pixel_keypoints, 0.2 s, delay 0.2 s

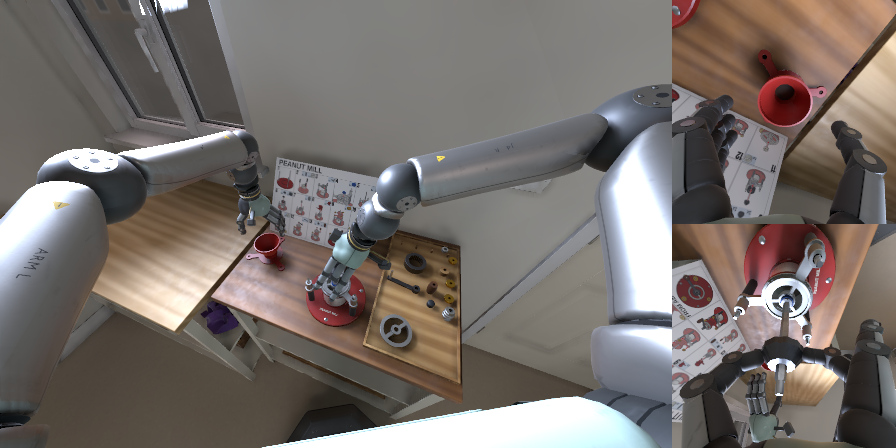R 3 105 601, -32 49 81, -35 73 -58, 38, tips 0 -30 130, 23 89 140, 0 26 131, -23 78 145. L -248 18 761, 0 70 72, -100 7 -6, 113, tips 0 66 145, 23 -65 147, 0 -65 147, -23 -65 147. Base. Camera 699, 0 -70 -71

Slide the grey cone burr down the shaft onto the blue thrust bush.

R524546534504555519497575535t500521487i500502499m500469483r500501499 L417466500406508499448504500t500500500i500500500m500499500r500500500 B500500500
